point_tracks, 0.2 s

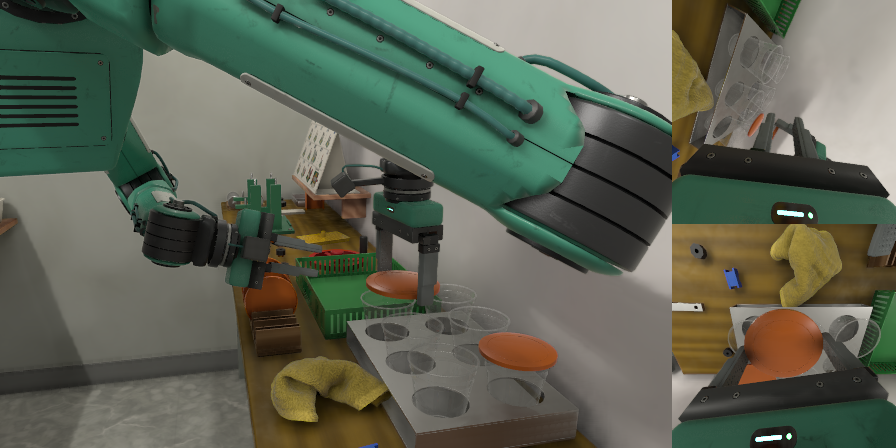R 95 81 753, 0 97 24, -40 -23 89, 102. L -38 56 823, 92 19 33, 16 -98 11, 26. Base. Camera 452, 0 -97 -23
0: (405.7, 197.1, 0.724)
1: (426.4, 296.1, 0.699)
2: (382.0, 268.0, 0.807)
10: (232.8, 245.3, 0.783)
11: (312.6, 244.5, 0.825)
12: (307.5, 274.2, 0.820)
base: (0.000, 0.000, 0.000)

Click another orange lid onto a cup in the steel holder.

0: (427.1, 210.7, 0.696)
1: (452.3, 311.7, 0.678)
2: (398.2, 284.8, 0.772)
10: (232.4, 235.2, 0.800)
11: (308.7, 243.0, 0.848)
12: (302.1, 271.1, 0.837)
